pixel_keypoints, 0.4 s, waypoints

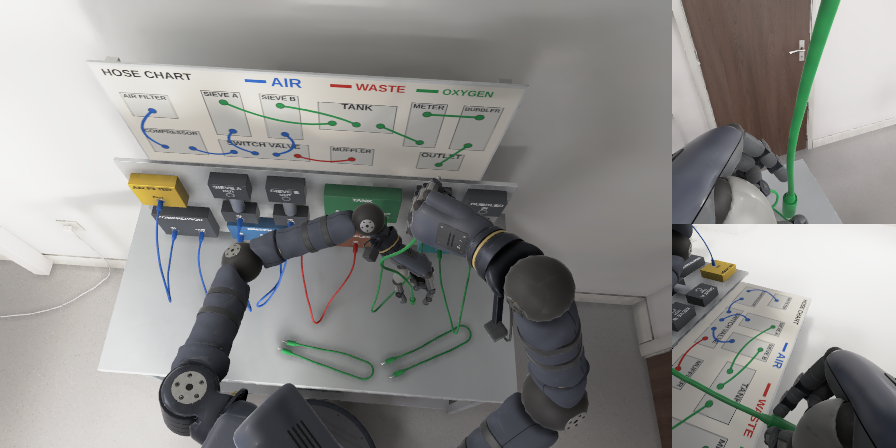R 143 -40 724, 12 -57 81, -99 -11 6, 2, tips 15 33 125, 16 56 125, 7 45 63, -10 43 56, -22 42 51. L 181 173 1145, 6 88 47, -98 -4 20, 20, tips 15 -22 124, 16 -71 125, 6 -43 74, -10 -41 66, -21 -39 59. Base. Camera 1442, -1 -42 -91

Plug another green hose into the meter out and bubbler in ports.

R601533500603459500591457500t502515495i503485494m500500501r500500500l500500501 L577543502569608501583610503t499494500i499507500m500500500r500500500l500500499 B500500499
